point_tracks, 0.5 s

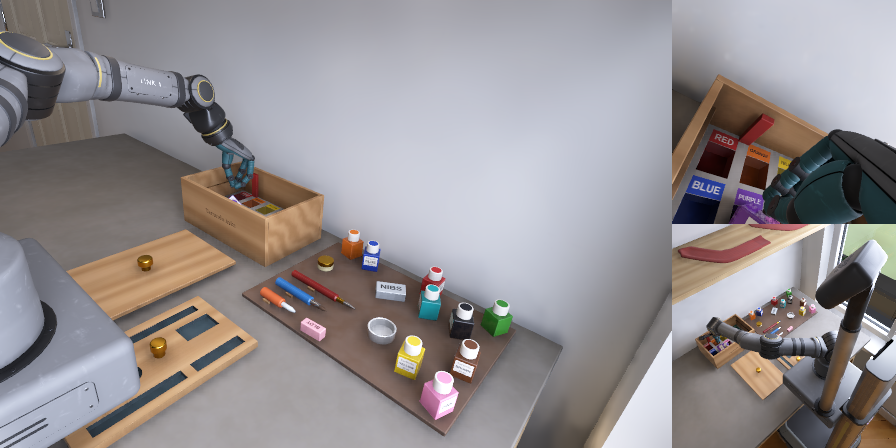R -228 -93 945, -22 88 43, 88 -1 47, 0, tips 12 35 104, 18 42 105, 4 42 104. Base. Camera 472, 9 -88 -46
0: (240.7, 130.3, 0.893)
1: (229.6, 181.7, 0.940)
2: (238.4, 182.0, 0.949)
3: (0.012, 0.035, 0.104)
4: (0.018, 0.042, 0.105)
5: (0.004, 0.042, 0.104)
base: (0.000, 0.000, 0.000)

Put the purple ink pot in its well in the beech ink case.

0: (244.0, 130.2, 0.878)
1: (228.9, 180.2, 0.929)
2: (240.2, 181.2, 0.940)
3: (0.013, 0.025, 0.105)
4: (0.019, 0.052, 0.107)
5: (0.004, 0.052, 0.106)
